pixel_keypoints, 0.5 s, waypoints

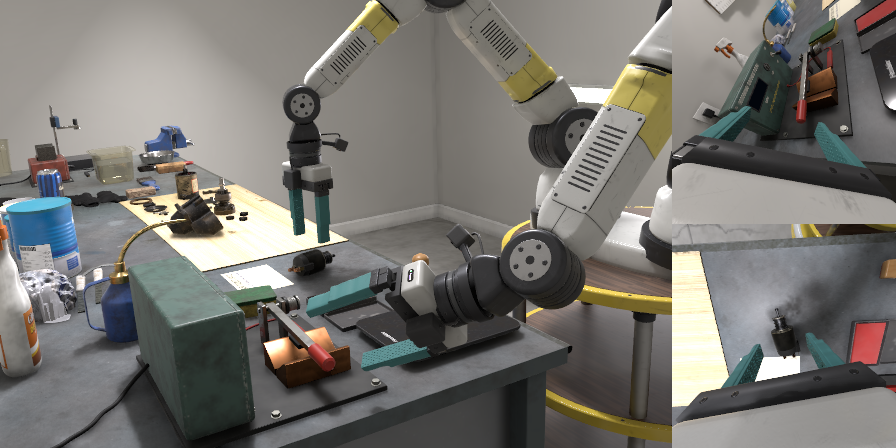R -51 18 1371, 6 96 27, 61 17 -77, 74. L 12 139 847, -81 34 48, 57 65 50, 110. Camera 470, -6 -96 -27

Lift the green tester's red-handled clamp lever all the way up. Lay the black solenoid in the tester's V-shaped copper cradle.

R470427500461506500488519500 L589629503532708503476622500
